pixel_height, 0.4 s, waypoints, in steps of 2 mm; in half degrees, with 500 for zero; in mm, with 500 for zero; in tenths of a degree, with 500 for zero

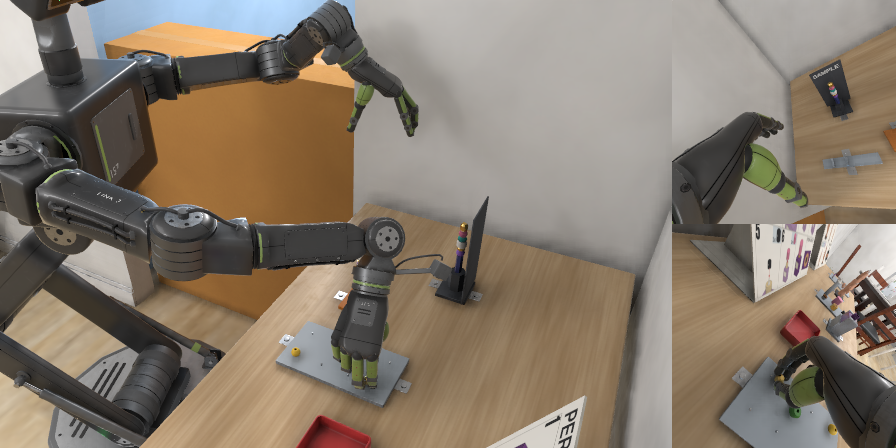R 47 706 621, 1 100 0, -31 0 -95, 5, tips 15 37 123, 24 57 125, 6 57 125, -10 40 63, -21 39 57. L 85 469 1042, 0 100 0, -99 0 14, 96, tips 15 12 123, 21 -106 124, 4 -106 125, -13 -107 122, -28 -104 102. Base. Camera 1515, -1 56 83, 100 1 0

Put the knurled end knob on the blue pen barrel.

R368351423499476500495t501509497i499496498m499495498r500500496l500501497 L380127523 B500500500
